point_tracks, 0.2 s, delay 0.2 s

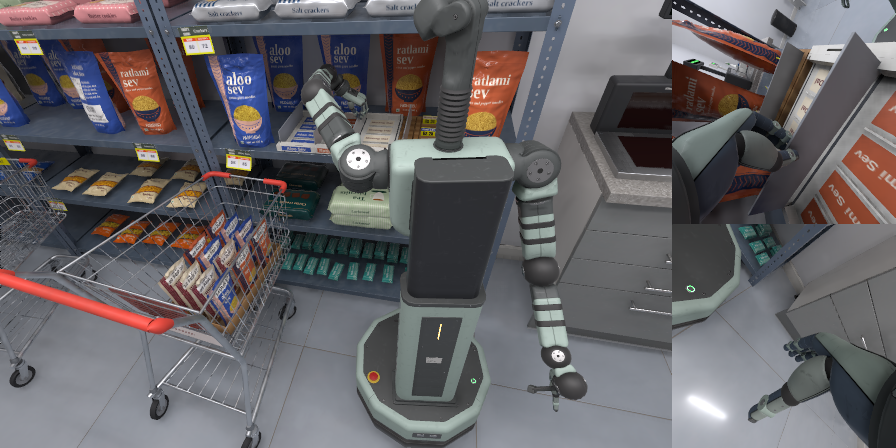R 654 505 1084, 19 85 49, 38 -53 76, 81, tips 13 -10 103, 18 89 104, 3 90 105, -11 90 102. L 93 -423 1418, 21 56 80, -94 -12 33, 0, tips 11 -32 104, 19 -44 105, 4 -43 105, -8 -37 46. Base. Camera 1631, -8 -74 -67
0: (558.0, 365.4, 1.024)
1: (554.9, 407.0, 1.045)
2: (552.3, 377.4, 1.122)
3: (0.013, -0.010, 0.103)
4: (0.018, 0.089, 0.104)
5: (0.003, 0.090, 0.105)
6: (-0.011, 0.090, 0.102)
10: (353.6, 88.6, 1.322)
11: (356.2, 114.9, 1.421)
12: (361.1, 115.0, 1.414)
13: (0.011, -0.032, 0.104)
14: (0.019, -0.044, 0.105)
15: (0.004, -0.043, 0.105)
16: (-0.008, -0.037, 0.046)
base: (0.000, 0.000, 0.000)

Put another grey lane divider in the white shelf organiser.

0: (558.1, 365.4, 1.024)
1: (554.9, 407.0, 1.045)
2: (552.3, 377.4, 1.122)
10: (354.0, 92.3, 1.335)
11: (356.5, 118.6, 1.433)
12: (361.4, 118.7, 1.427)
13: (0.010, -0.042, 0.101)
14: (0.018, -0.041, 0.104)
15: (0.005, -0.037, 0.103)
16: (-0.008, -0.036, 0.046)
